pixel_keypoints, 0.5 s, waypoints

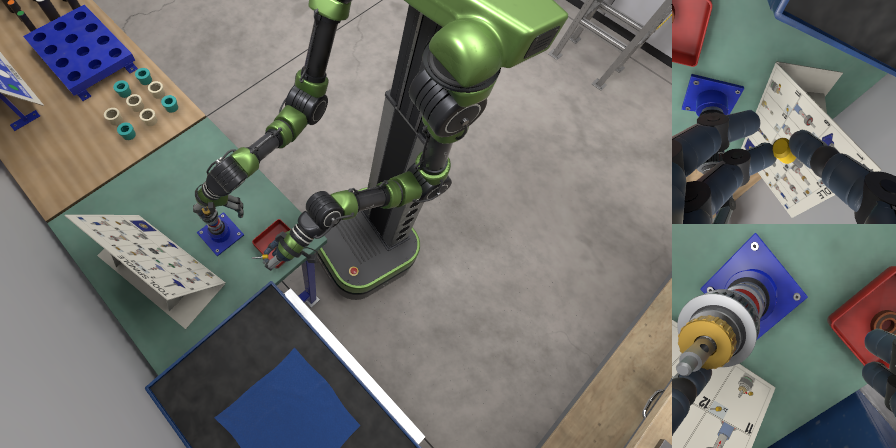R -358 -33 1320, -3 40 92, 99 -11 8, 99, tips 0 -57 146, 12 59 146, -12 59 147. L -185 93 1183, -60 34 73, -32 72 -61, 12, tips 0 12 146, 12 -24 147, -12 -11 147. Base. Camera 2257, 3 -40 -92

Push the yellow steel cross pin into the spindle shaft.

R375445508363476506405469508t500497499i500500500m500500500 L455529500432552503434544497t500492497i500499500m500512496 B500500500
